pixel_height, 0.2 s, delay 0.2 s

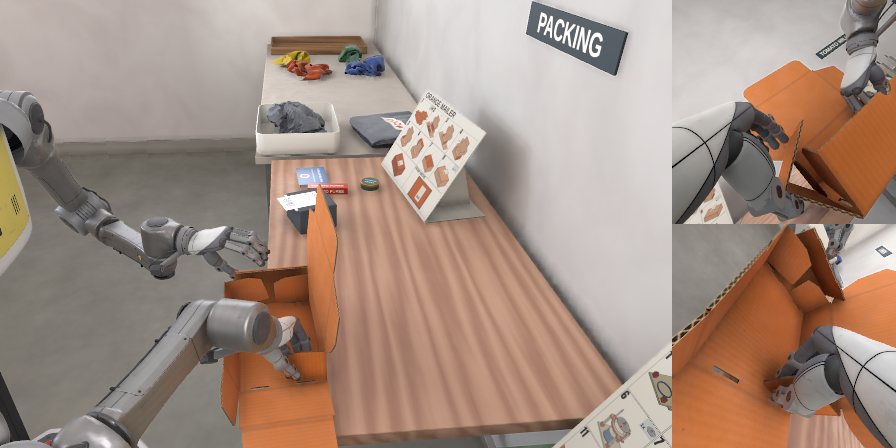R -67 732 704, 40 92 -5, 5 3 100, 0, tips 17 43 134, 24 55 135, 6 55 133, -11 55 130. L -183 671 943, 79 60 -14, -56 79 26, 73, tips 11 -6 134, 25 -95 135, 7 -95 135, -12 -96 131. Base. Camera 756, 0 51 86, 100 -1 0

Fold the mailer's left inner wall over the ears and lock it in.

R293379000499500503501t506543476i494476487m499491496r500497499 L253272086503521530501t500499501i500500500m500500500r500499500 B500500500
